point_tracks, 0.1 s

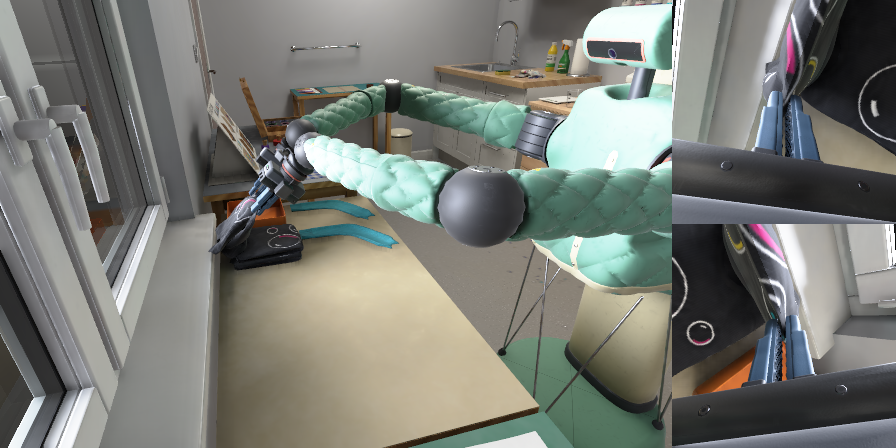R -228 -87 1136, -63 77 7, -74 -58 -34, 6. L -201 -39 1034, -69 66 28, 68 47 56, 5. Base. Camera 577, -4 -89 -45
0: (280.7, 158.8, 1.128)
1: (257.9, 194.9, 1.140)
2: (250.5, 189.4, 1.132)
10: (287.6, 175.2, 1.000)
11: (260.6, 210.2, 1.041)
12: (252.9, 205.4, 1.027)
base: (0.000, 0.000, 0.000)

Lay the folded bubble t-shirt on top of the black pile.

0: (286.6, 162.9, 1.137)
1: (263.6, 198.4, 1.149)
2: (256.9, 193.4, 1.141)
10: (294.1, 179.3, 1.009)
11: (266.8, 213.6, 1.049)
12: (259.9, 209.3, 1.036)
